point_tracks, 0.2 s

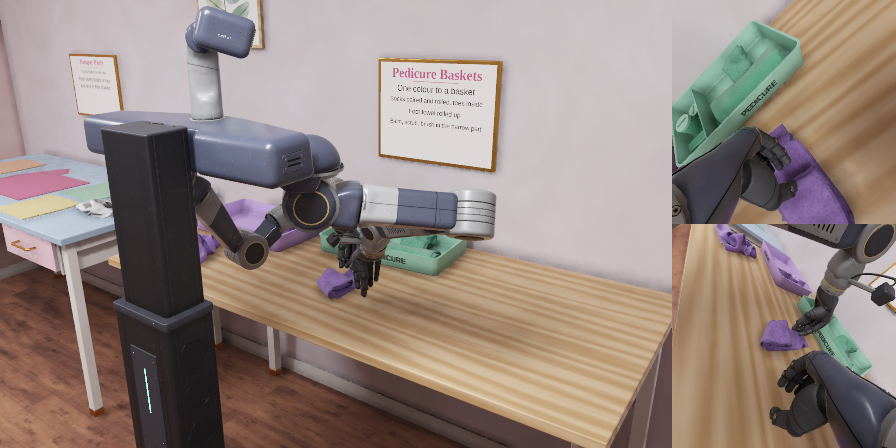R 67 164 1570, 2 95 32, -16 -32 94, 28, tips 15 25 125, 21 68 125, 4 69 125, -13 69 121, -28 71 109. L 30 116 1776, -19 98 3, -65 -10 -75, 21, tips 15 -29 124, 21 -65 125, 4 -66 125, -12 -66 122, -27 -67 109. Base. Camera 751, -2 -95 -32
0: (360.9, 243.1, 1.531)
1: (362.8, 290.7, 1.547)
2: (359.1, 282.9, 1.592)
3: (0.015, 0.025, 0.125)
4: (0.021, 0.068, 0.125)
5: (0.004, 0.069, 0.125)
6: (-0.013, 0.069, 0.121)
7: (-0.028, 0.071, 0.109)
10: (353.2, 222.5, 1.772)
11: (340.6, 262.5, 1.761)
12: (349.7, 263.3, 1.792)
13: (0.015, -0.029, 0.124)
14: (0.021, -0.065, 0.125)
15: (0.004, -0.066, 0.125)
16: (-0.012, -0.066, 0.122)
17: (-0.027, -0.067, 0.109)
base: (0.000, 0.000, 0.000)

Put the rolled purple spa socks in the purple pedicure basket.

0: (360.9, 243.1, 1.531)
1: (362.9, 290.8, 1.547)
2: (359.1, 282.9, 1.593)
10: (350.9, 219.4, 1.762)
11: (339.8, 260.1, 1.758)
12: (349.4, 259.9, 1.789)
14: (0.021, -0.065, 0.126)
17: (-0.027, -0.068, 0.109)
